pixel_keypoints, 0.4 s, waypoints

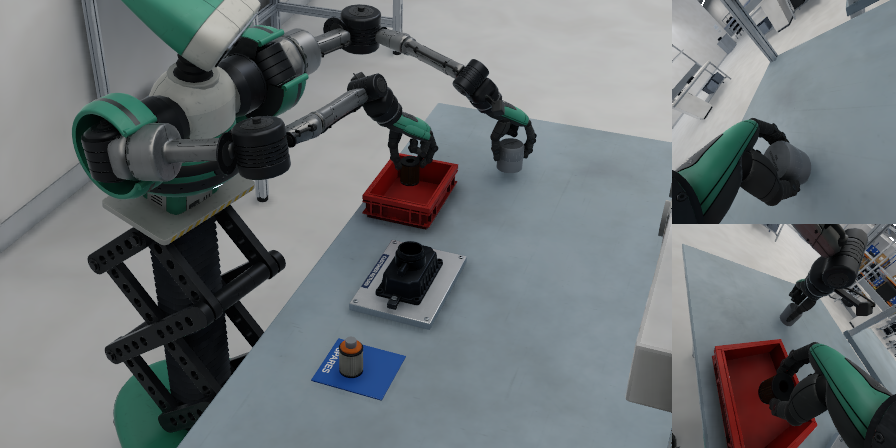R 158 -133 2109, 1 84 55, 95 -19 27, 35, tips 15 21 124, 24 70 125, 6 72 125, -10 42 56, -22 41 51. L 393 -159 2220, 1 83 55, -95 18 -24, 50, tips 14 -15 124, 24 -79 125, 6 -80 126, -10 -43 56, -22 -41 51. Base. Camera 1151, -2 -84 -55

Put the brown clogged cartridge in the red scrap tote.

R573362514563437515580433513t501514497i499494499m500493497r500499500l500500501 L677322500661396501683391499t507453483i497525494m500522494r500501500l500500500 B500500500
